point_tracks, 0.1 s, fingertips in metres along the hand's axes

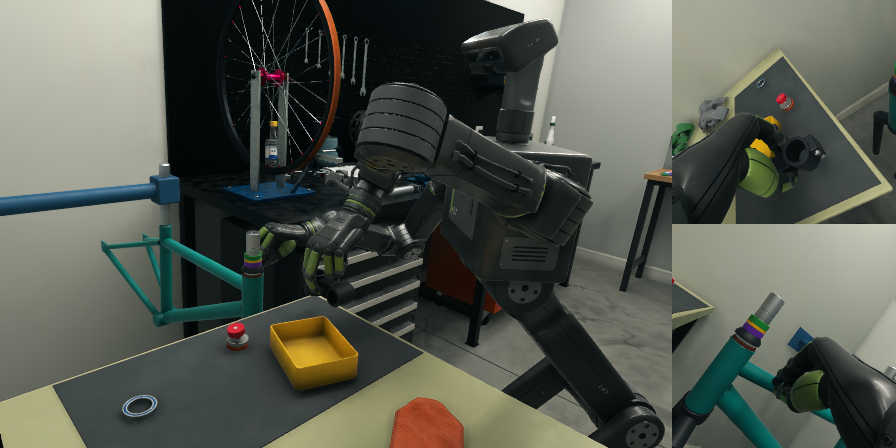R -180 90 1052, -65 74 -18, -55 -62 -56, 0, tips 15 42 124, 22 51 126, 4 50 125, -12 51 122, -28 53 109. L -21 109 832, -8 96 29, 71 -15 69, 23, tips 15 -27 124, 23 -65 126, 6 -66 125, -10 -43 56, -22 -42 50. Base. Camera 414, 6 -96 -28
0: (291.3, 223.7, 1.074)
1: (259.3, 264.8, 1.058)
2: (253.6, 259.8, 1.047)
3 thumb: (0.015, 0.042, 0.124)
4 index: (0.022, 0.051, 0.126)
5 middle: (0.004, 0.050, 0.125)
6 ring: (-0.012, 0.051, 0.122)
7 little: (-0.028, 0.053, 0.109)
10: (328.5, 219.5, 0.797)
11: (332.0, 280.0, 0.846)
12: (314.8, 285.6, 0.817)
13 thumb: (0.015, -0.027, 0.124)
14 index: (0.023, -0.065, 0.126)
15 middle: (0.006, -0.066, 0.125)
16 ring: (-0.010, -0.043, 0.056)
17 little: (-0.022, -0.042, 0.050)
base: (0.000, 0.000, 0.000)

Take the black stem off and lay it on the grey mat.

0: (291.2, 223.8, 1.074)
1: (259.1, 264.9, 1.058)
2: (253.5, 259.9, 1.047)
3 thumb: (0.015, 0.044, 0.123)
4 index: (0.021, 0.048, 0.125)
5 middle: (0.004, 0.049, 0.125)
7 little: (-0.028, 0.054, 0.109)
10: (327.5, 237.1, 0.806)
11: (328.2, 297.2, 0.849)
12: (317.4, 301.1, 0.830)
13 thumb: (0.016, -0.045, 0.119)
14 index: (0.022, -0.056, 0.123)
15 middle: (0.006, -0.058, 0.122)
16 ring: (-0.010, -0.042, 0.056)
